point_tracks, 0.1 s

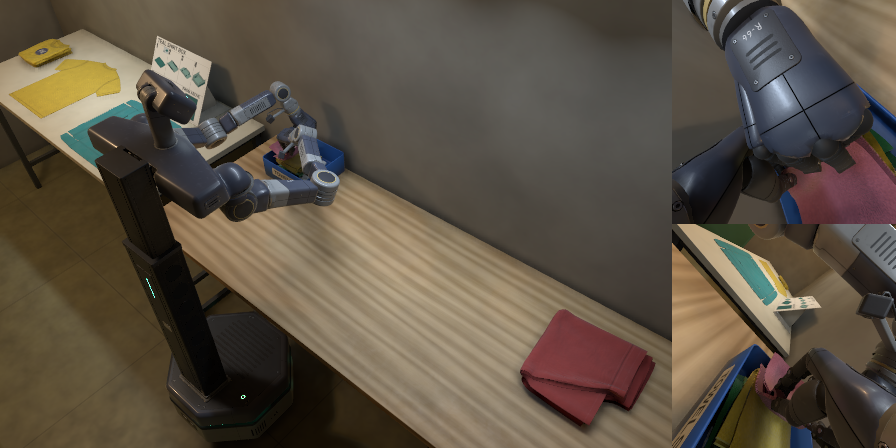R -187 -290 2295, 6 40 91, -72 -61 32, 4, tips 16 32 125, 21 51 126, 7 51 127, -12 48 122, -28 49 109. L -126 -337 2339, 0 42 91, -81 -53 25, 2, tips 16 -32 125, 21 -50 125, 4 -50 126, -13 -47 121, -27 -49 109. Base. Camera 2305, -6 -72 -69
0: (283.0, 132.7, 2.185)
1: (289.6, 151.1, 2.291)
2: (285.4, 147.6, 2.299)
3: (0.016, 0.032, 0.125)
4: (0.021, 0.051, 0.126)
5: (0.007, 0.051, 0.127)
6: (-0.012, 0.048, 0.122)
7: (-0.028, 0.049, 0.109)
10: (302.0, 121.5, 2.231)
11: (301.3, 137.5, 2.342)
12: (305.8, 140.3, 2.337)
13: (0.016, -0.032, 0.125)
14: (0.021, -0.050, 0.125)
15: (0.004, -0.050, 0.126)
16: (-0.013, -0.047, 0.121)
17: (-0.027, -0.049, 0.109)
base: (0.000, 0.000, 0.000)

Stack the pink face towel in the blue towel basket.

0: (286.6, 136.5, 2.182)
1: (292.2, 154.2, 2.289)
2: (288.7, 151.2, 2.296)
3: (0.019, 0.068, 0.109)
4: (0.019, 0.031, 0.117)
5: (0.005, 0.039, 0.120)
6: (-0.012, 0.047, 0.122)
7: (-0.028, 0.050, 0.109)
10: (305.4, 125.0, 2.228)
11: (304.4, 140.7, 2.340)
12: (308.4, 143.2, 2.335)
13: (0.019, -0.067, 0.110)
14: (0.019, -0.032, 0.117)
15: (0.005, -0.038, 0.120)
